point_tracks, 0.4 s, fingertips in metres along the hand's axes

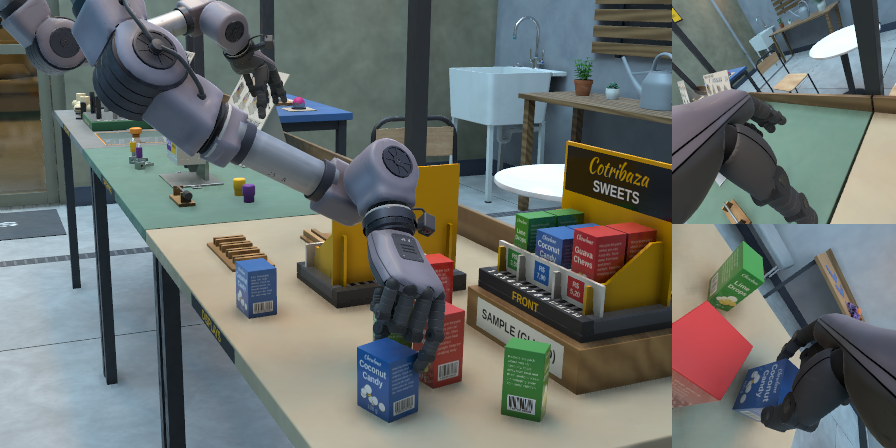R 73 149 991, -25 97 6, 50 18 -84, 35, tips 14 11 125, 23 79 126, 5 44 71, -11 41 63, -27 37 57. L -139 -253 1814, 19 91 36, -25 40 -88, 96, tips 15 12 123, 26 -105 124, 5 -106 125, -16 -106 122, -40 -102 103. Base. Camera 460, 1 -97 -25
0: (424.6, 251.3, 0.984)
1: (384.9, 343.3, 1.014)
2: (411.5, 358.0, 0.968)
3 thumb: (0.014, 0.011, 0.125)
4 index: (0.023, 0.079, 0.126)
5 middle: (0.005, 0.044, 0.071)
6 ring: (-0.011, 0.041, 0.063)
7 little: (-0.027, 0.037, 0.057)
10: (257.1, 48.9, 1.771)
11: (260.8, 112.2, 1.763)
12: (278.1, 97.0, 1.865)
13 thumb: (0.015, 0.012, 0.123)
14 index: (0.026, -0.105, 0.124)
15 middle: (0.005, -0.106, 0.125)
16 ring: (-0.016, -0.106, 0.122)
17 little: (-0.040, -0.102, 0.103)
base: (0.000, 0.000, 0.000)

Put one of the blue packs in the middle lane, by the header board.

0: (409.8, 212.2, 0.991)
1: (374.9, 307.1, 1.013)
2: (395.2, 316.0, 0.980)
3 thumb: (0.015, 0.023, 0.124)
4 index: (0.022, 0.067, 0.125)
5 middle: (0.005, 0.044, 0.067)
6 ring: (-0.011, 0.041, 0.058)
7 little: (-0.027, 0.038, 0.054)
10: (257.1, 48.9, 1.771)
11: (260.8, 112.1, 1.763)
12: (278.2, 97.0, 1.865)
